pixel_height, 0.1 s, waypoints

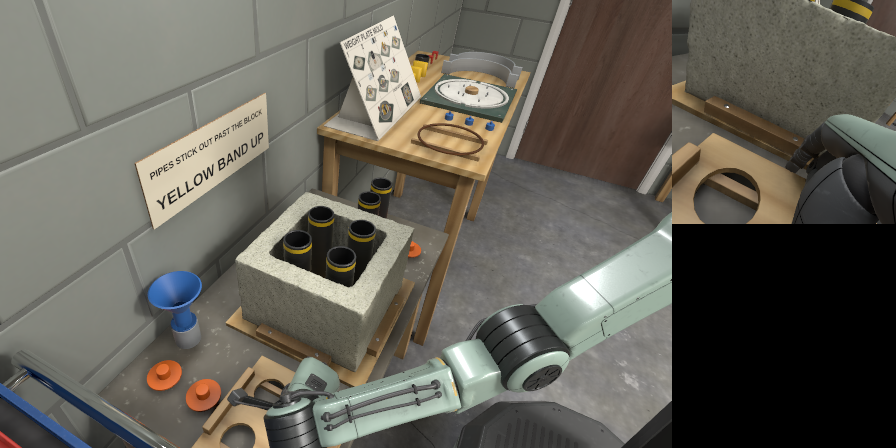R -33 786 430, -20 96 18, 45 -7 89, 63, tips 19 0 149, 19 112 150, 8 52 89, -13 48 80. Base. Camera 800, 3 62 78, 100 -6 0

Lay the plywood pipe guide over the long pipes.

R296397015500500500483t501532501i502468501m500500495r500500496 B499500500
